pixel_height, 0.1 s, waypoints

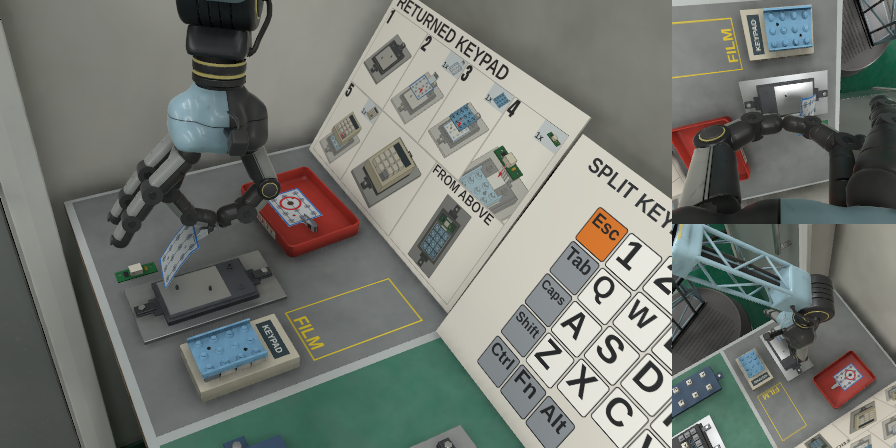R -122 548 659, -5 97 -23, -95 -12 -29, 0, tips 0 -13 157, 30 113 166, 0 8 160, -30 113 166. Camera 661, 3 64 77, 100 -5 0

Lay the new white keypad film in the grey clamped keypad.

R219229106500482500500t500501500i500500500m500497499r500500499
